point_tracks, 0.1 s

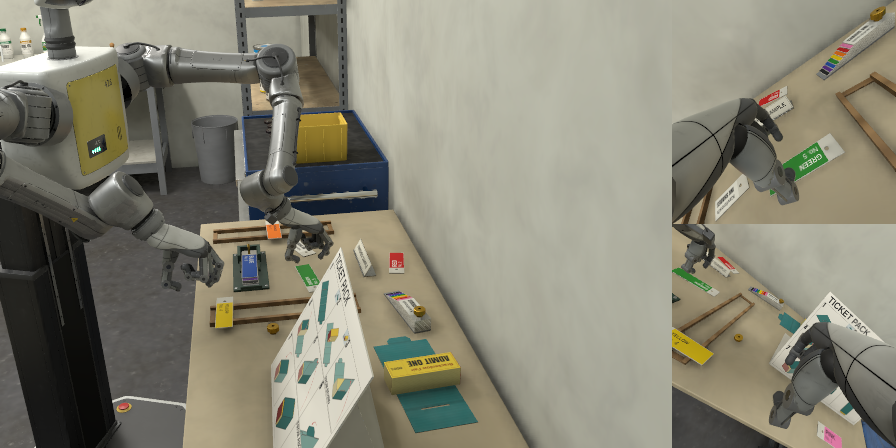R -279 124 1384, 5 92 39, 99 -9 11, 28, tips 15 20 122, 17 82 123, 7 47 80, -11 43 71. L -68 91 1790, 3 91 42, -95 15 -25, 28, tips 15 -20 122, 17 -82 124, 7 -47 80, -11 -44 71. Base. Camera 856, -2 -92 -40
0: (184.9, 230.1, 1.338)
1: (180.3, 287.4, 1.382)
2: (205.0, 284.9, 1.387)
3: (0.015, 0.020, 0.122)
4: (0.017, 0.082, 0.123)
5: (0.007, 0.047, 0.080)
6: (-0.011, 0.043, 0.071)
10: (305.7, 215.7, 1.739)
11: (298.9, 260.3, 1.784)
12: (317.2, 257.2, 1.796)
13: (0.015, -0.020, 0.122)
14: (0.017, -0.082, 0.124)
15: (0.007, -0.047, 0.080)
16: (-0.011, -0.044, 0.071)
base: (0.000, 0.000, 0.000)

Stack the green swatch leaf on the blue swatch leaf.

0: (184.9, 230.0, 1.338)
1: (180.3, 287.4, 1.382)
2: (205.0, 284.8, 1.387)
3: (0.014, 0.020, 0.122)
6: (-0.010, 0.043, 0.071)
10: (305.5, 217.4, 1.742)
11: (298.7, 262.0, 1.786)
12: (316.9, 258.8, 1.798)
13: (0.014, -0.020, 0.122)
16: (-0.011, -0.043, 0.071)
